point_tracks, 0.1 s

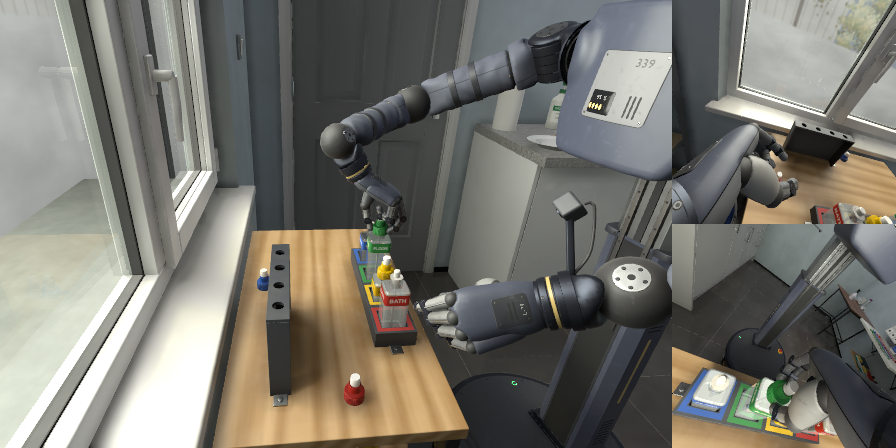R 103 6 888, -4 90 44, 99 8 -8, 28, tips 16 25 124, 24 68 125, 6 67 125, -10 40 64, -21 40 58. L 136 109 536, -38 18 91, 90 -17 41, 16, tips 15 -25 124, 15 -69 125, 6 -43 74, -10 -40 66, -22 -39 60. Camera 556, 3 -90 -44
0: (384.4, 175.8, 0.835)
1: (369.2, 224.6, 0.890)
2: (390.1, 226.3, 0.886)
3: (0.016, 0.025, 0.124)
4: (0.024, 0.068, 0.125)
5: (0.006, 0.067, 0.125)
6: (-0.010, 0.040, 0.064)
7: (-0.021, 0.040, 0.058)
10: (499.4, 301.6, 0.427)
11: (443.2, 298.1, 0.543)
12: (422.8, 304.5, 0.528)
13: (0.015, -0.025, 0.124)
14: (0.015, -0.069, 0.125)
15: (0.006, -0.043, 0.074)
16: (-0.010, -0.040, 0.066)
17: (-0.022, -0.039, 0.060)

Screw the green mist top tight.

0: (384.6, 176.5, 0.835)
1: (373.0, 225.1, 0.891)
2: (386.8, 227.1, 0.884)
3: (0.016, 0.044, 0.119)
4: (0.023, 0.059, 0.122)
5: (0.006, 0.058, 0.121)
6: (-0.010, 0.040, 0.061)
7: (-0.020, 0.039, 0.056)
10: (499.6, 301.7, 0.427)
11: (443.2, 298.2, 0.543)
12: (423.0, 304.5, 0.528)
14: (0.015, -0.068, 0.125)
17: (-0.021, -0.039, 0.059)
